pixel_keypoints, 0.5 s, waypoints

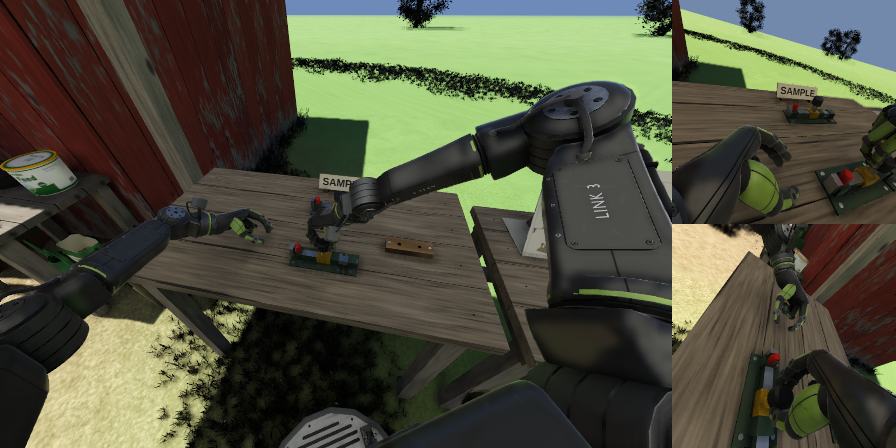R -34 56 615, 1 71 70, -85 -37 38, 27, tips 15 25 124, 24 67 126, 6 67 125, -10 40 65, -21 39 58. L -215 30 669, 76 57 33, -20 68 -71, 34, tips 15 -22 124, 24 -72 126, 6 -72 126, -10 -41 66, -21 -40 60. Base. Head -18 43. Camera 537, 0 -73 -68

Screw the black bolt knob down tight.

R483479503490534501484524501t502526491i498485495m499487495r500500494l501500496 L391479500424524500431504500t500500500i500500500m500500500r500500500l500500500 B500500500 E500500
